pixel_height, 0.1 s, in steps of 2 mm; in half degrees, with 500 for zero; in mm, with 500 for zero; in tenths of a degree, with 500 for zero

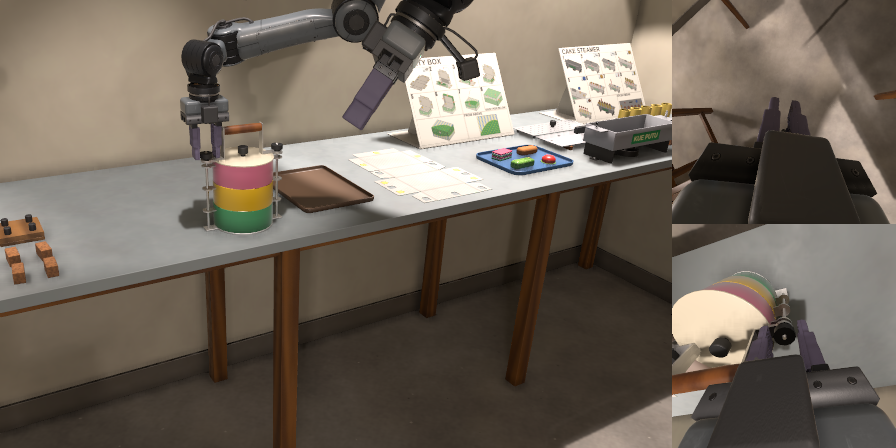R -270 481 1446, 0 100 0, -89 0 -45, 35. L 37 230 865, -52 83 -21, 12 32 94, 14. Base. Camera 1469, 2 41 91, 100 -4 0

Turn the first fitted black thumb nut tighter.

R205152494500500500465 L356116619 B500500500
